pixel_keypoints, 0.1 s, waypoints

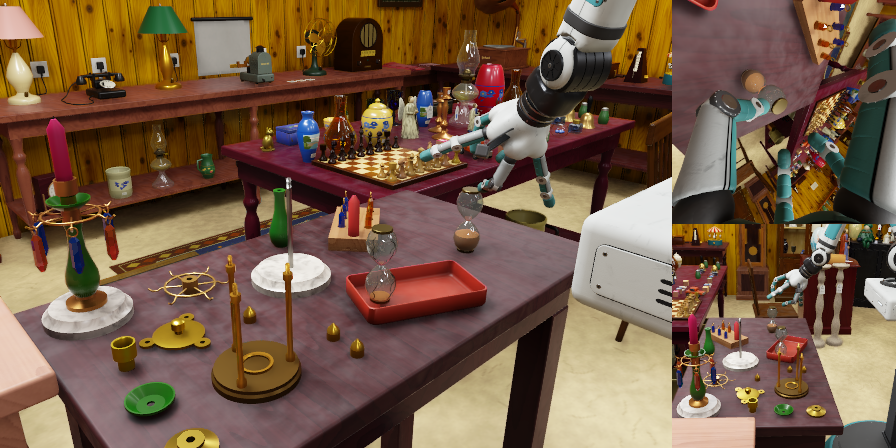R 260 -98 957, -23 45 86, 25 -83 50, 65, tips 0 -41 146, 112 -36 129, 24 32 146, -24 33 147, -112 -36 130. Camera 433, 0 -93 -37

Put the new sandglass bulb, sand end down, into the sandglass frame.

R682369509644458509650405506t500500500i499500501m499500500r500499500l500500500
